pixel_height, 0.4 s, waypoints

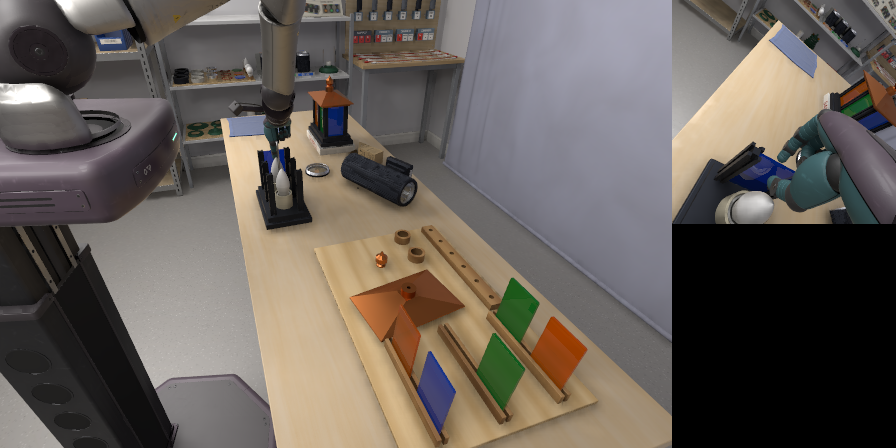R -177 433 1000, -1 100 7, -24 -7 97, 9, tips 15 29 124, 15 63 125, 6 43 69, -10 42 59, -22 41 55. Base. Camera 578, 0 56 83, 100 -1 0

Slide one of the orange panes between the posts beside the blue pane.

R273144169500500500497t500502500i500500501m500500505r500498506l500499504 B500500500
